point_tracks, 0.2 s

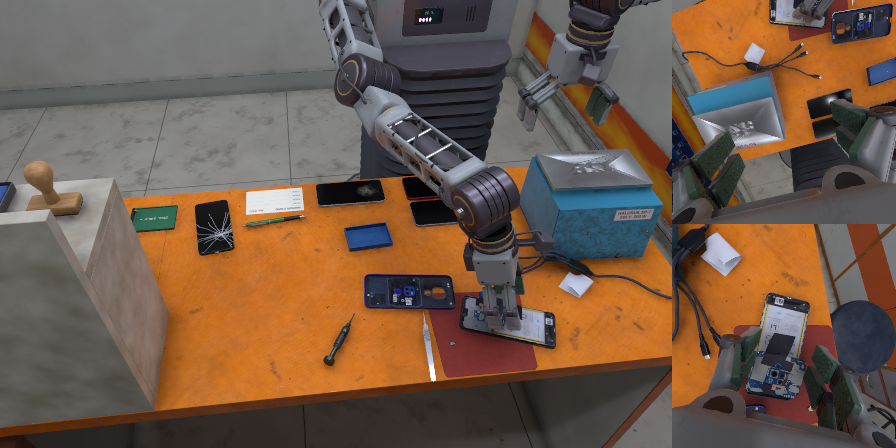R 291 136 881, 33 75 58, -33 66 -67, 67. L 387 -179 896, 1 71 71, -99 8 -7, 112. Camera 779, -1 -71 -71
0: (494.9, 252.4, 0.811)
1: (507.9, 284.0, 0.910)
2: (502.5, 322.9, 0.851)
10: (580.6, 55.0, 0.811)
11: (521.3, 122.5, 0.891)
12: (594.6, 117.1, 0.900)

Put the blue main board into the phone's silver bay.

0: (483.2, 254.2, 0.828)
1: (497.7, 285.9, 0.925)
2: (492.0, 322.8, 0.868)
10: (580.8, 54.9, 0.811)
11: (521.5, 122.4, 0.891)
12: (594.8, 117.0, 0.900)
